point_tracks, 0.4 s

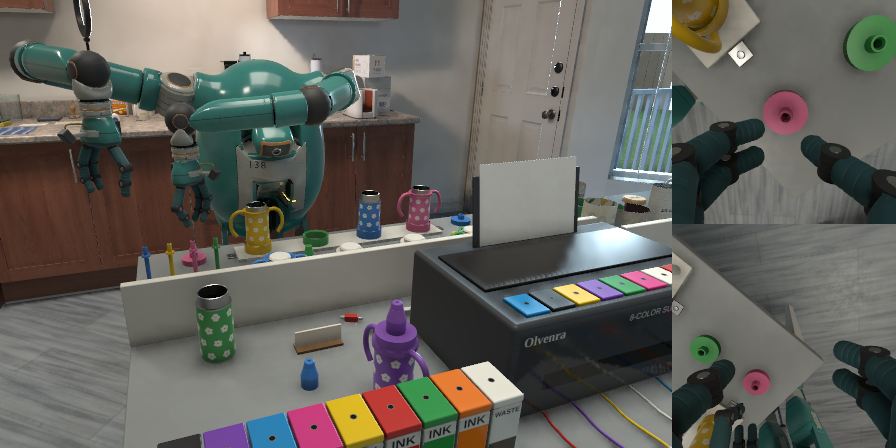R -478 -78 988, 0 94 35, -90 -16 41, 73, tips 0 -46 146, 12 45 147, -12 45 146. L -342 -12 1121, 0 94 35, -35 33 -88, 26, tips 0 21 144, 12 -22 145, -12 -22 145. Base. Camera 491, 0 -94 -35
0: (98.7, 128.5, 0.946)
1: (124.2, 188.7, 0.969)
2: (93.3, 183.2, 1.007)
3: (0.000, -0.046, 0.146)
4: (0.012, 0.045, 0.147)
5: (-0.012, 0.045, 0.146)
10: (186.5, 168.9, 1.079)
11: (185.8, 221.0, 1.101)
12: (197.8, 214.8, 1.142)
13: (0.000, 0.021, 0.144)
14: (0.012, -0.022, 0.145)
15: (-0.012, -0.022, 0.145)
base: (0.000, 0.000, 0.000)

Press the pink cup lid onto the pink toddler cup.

0: (99.4, 128.4, 0.947)
1: (124.8, 188.6, 0.969)
2: (93.8, 183.0, 1.008)
4: (0.012, 0.045, 0.146)
10: (186.2, 187.0, 1.093)
11: (184.6, 238.5, 1.112)
12: (197.4, 231.5, 1.156)
13: (0.000, 0.024, 0.146)
14: (0.012, -0.023, 0.147)
15: (-0.012, -0.023, 0.147)
